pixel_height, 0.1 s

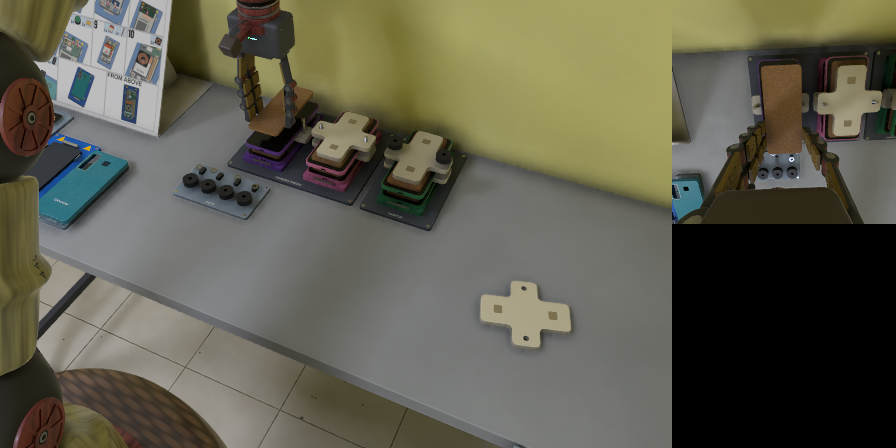R -125 643 864, 0 100 -1, 90 -1 -43, 57. Base. Camera 744, -2 73 68, 100 2 0

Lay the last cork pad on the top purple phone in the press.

R270109094501500499497
